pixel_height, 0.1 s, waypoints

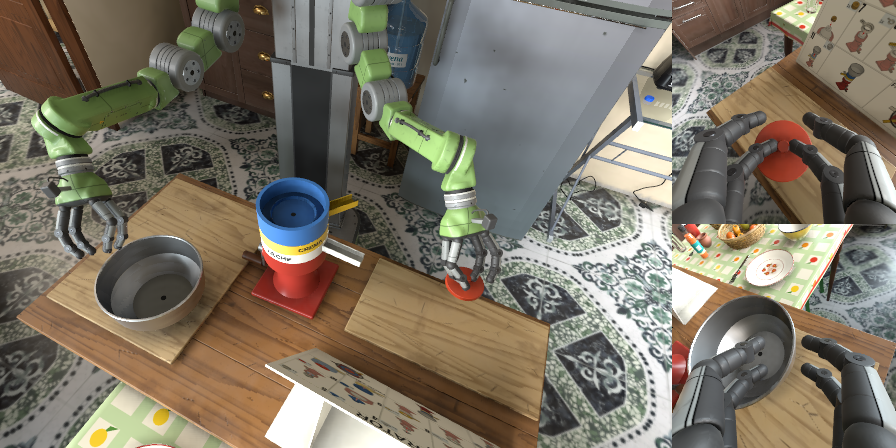R -444 646 466, 24 71 -66, -97 21 -12, 40, tips 19 -28 147, 18 28 146, -18 28 147, -18 -28 146. L 313 649 421, 23 72 -66, -95 1 -32, 40, tips 18 28 147, 18 -28 147, -18 -14 147, -18 13 147. Base. Camera 807, 4 76 65, 100 -5 0

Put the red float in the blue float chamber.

R097246160500500500501t500501499i500500500m500500500r500500500 L459262200501501500499t500500500i500500500m500513495r500488495 B500500500
